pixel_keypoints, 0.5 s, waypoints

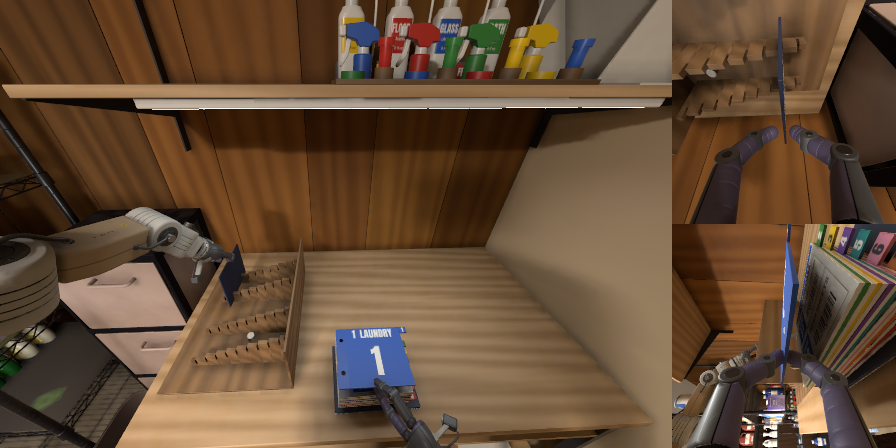R 97 365 503, -52 -41 75, 2 87 49, 0, tips 0 -6 145, 0 8 146. L -369 116 733, -2 34 94, -100 2 -3, 12, tips 0 14 146, 0 -14 147. Base. Head -2 32. Camera 1502, 0 -85 -53

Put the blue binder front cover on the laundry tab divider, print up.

R586815488541735519541750508t500525483i500462472 L371551525383561521396560521t500501500 B500500500 E501500
